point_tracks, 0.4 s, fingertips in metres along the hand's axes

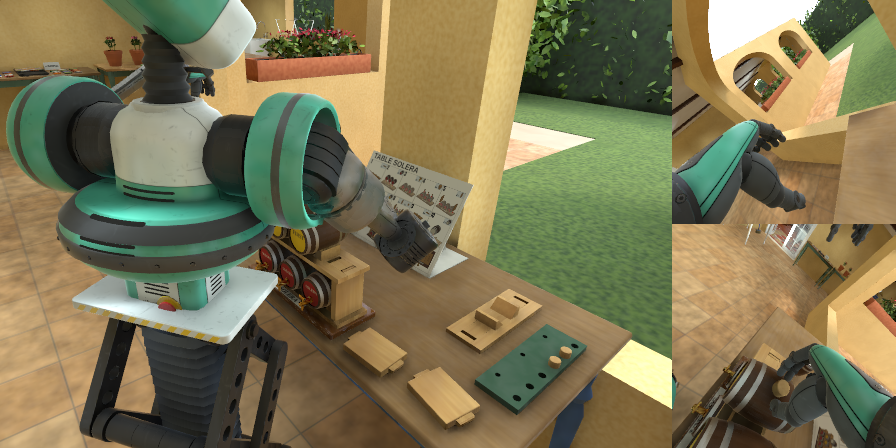R -110 -71 1133, -2 90 44, -63 -35 69, 34, tips 14 22 124, 24 72 126, 7 72 125, -10 39 63, -21 39 58. L -393 -364 1290, -3 61 79, -22 77 -60, 81, tips 15 1 125, 21 -95 126, 4 -95 126, -13 -95 122, -27 -95 107. Base. Camera 712, 2 -90 -44
0: (291.7, 151.4, 1.080)
1: (298.9, 199.3, 1.114)
2: (287.2, 192.8, 1.152)
3 thumb: (0.014, 0.022, 0.124)
4 index: (0.024, 0.072, 0.126)
5 middle: (0.007, 0.072, 0.125)
6 ring: (-0.010, 0.039, 0.063)
7 little: (-0.021, 0.039, 0.058)
10: (193.6, 64.1, 1.195)
11: (195.9, 110.9, 1.259)
12: (209.7, 90.6, 1.320)
13 thumb: (0.015, 0.001, 0.125)
14 index: (0.021, -0.095, 0.126)
15 middle: (0.004, -0.095, 0.126)
16 ring: (-0.013, -0.095, 0.122)
17 little: (-0.027, -0.095, 0.107)
base: (0.000, 0.000, 0.000)

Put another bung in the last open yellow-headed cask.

0: (291.7, 150.7, 1.079)
1: (298.9, 198.6, 1.113)
2: (287.1, 192.1, 1.151)
3 thumb: (0.015, 0.022, 0.124)
5 middle: (0.007, 0.073, 0.125)
6 ring: (-0.010, 0.040, 0.066)
7 little: (-0.021, 0.039, 0.059)
10: (193.7, 64.1, 1.195)
11: (195.9, 110.9, 1.259)
12: (209.7, 90.6, 1.320)
16 ring: (-0.013, -0.096, 0.122)
17 little: (-0.027, -0.095, 0.108)
